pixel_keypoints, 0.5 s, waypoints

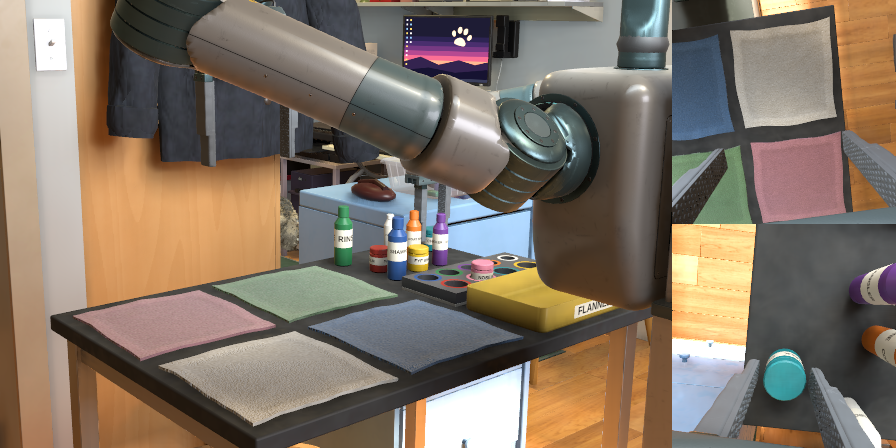R 212 22 2071, -1 98 22, -78 13 -61, 55. L -127 -103 1356, -1 98 22, -77 14 -63, 128. Base. Camera 1274, 1 -98 -22

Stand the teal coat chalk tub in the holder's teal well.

R596434500604511498583515502 L412269500370400500453387500 B500500500
